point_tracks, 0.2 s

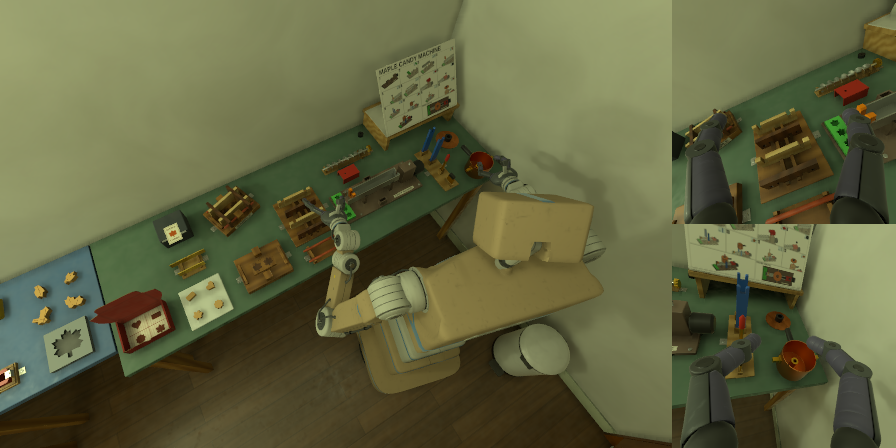R 611 -250 1317, -16 -66 74, 93 -36 -12, 51, tips 0 -34 146, 0 33 146. L -45 -91 1234, -34 -61 71, 93 -10 36, 126, tips 0 75 146, 0 -74 147. Base. Camera 1303, 1 -45 -89
0: (503.9, 177.1, 1.228)
1: (479.1, 163.8, 1.321)
2: (496.5, 157.0, 1.313)
3: (0.000, -0.034, 0.146)
4: (0.000, 0.033, 0.146)
10: (334.1, 217.9, 1.148)
11: (341.1, 197.4, 1.260)
12: (304.4, 200.1, 1.207)
13: (0.000, 0.075, 0.146)
14: (0.000, -0.074, 0.147)
base: (0.000, 0.000, 0.000)

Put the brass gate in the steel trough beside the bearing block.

0: (503.9, 177.2, 1.228)
1: (479.1, 163.9, 1.320)
2: (496.6, 157.1, 1.312)
10: (333.9, 218.2, 1.147)
11: (341.0, 197.6, 1.259)
12: (304.2, 200.3, 1.207)
base: (0.005, 0.018, -0.122)
